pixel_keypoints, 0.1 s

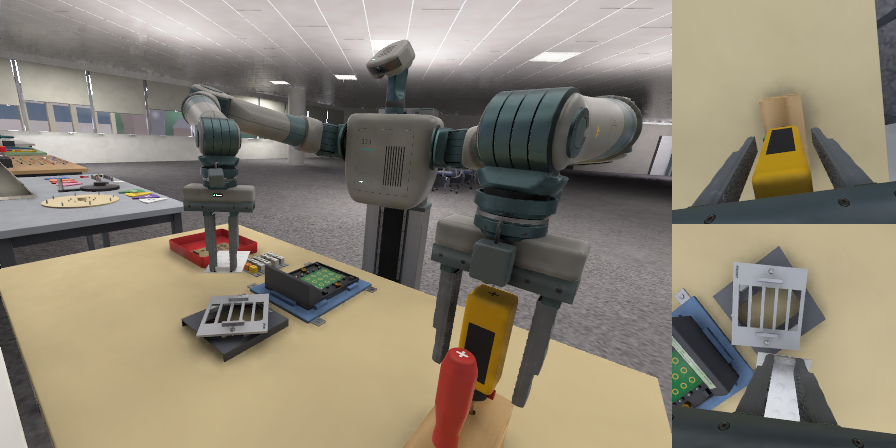R -239 84 659, -6 96 27, -99 -2 -14, 29. L 162 164 353, -5 96 27, 73 22 -64, 77. Base. Camera 376, 5 -96 -27

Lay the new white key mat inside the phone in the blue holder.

R417473545423553537414551551 L661569500
